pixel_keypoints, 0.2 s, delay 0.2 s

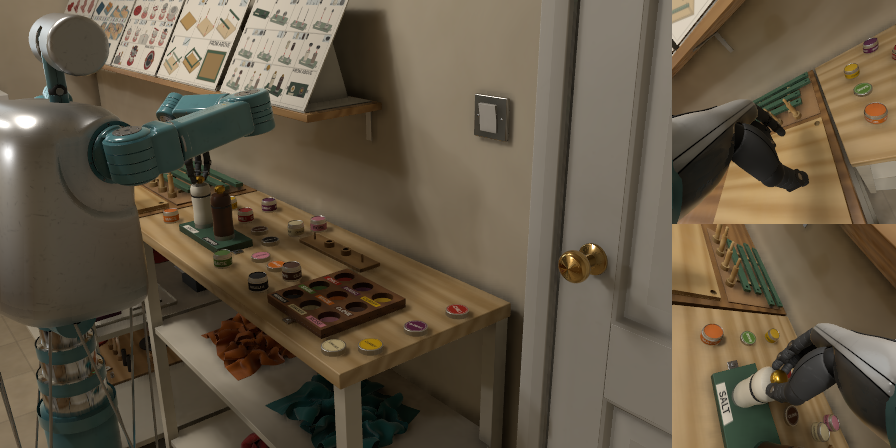R -367 -126 1865, 4 94 33, 31 -33 89, 21, tips 15 23 124, 24 58 126, 6 61 126. L -656 -186 2017, 12 95 29, -54 31 -78, 43, tips 15 -7 125, 15 -86 125, 6 -44 74. Base. Camera 656, -4 -94 -34

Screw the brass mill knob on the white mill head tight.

R357363500360431504365427497t501511498i499493498m500493498 L264341500263406498282398502t500500500i500500500m500500500 B500500500
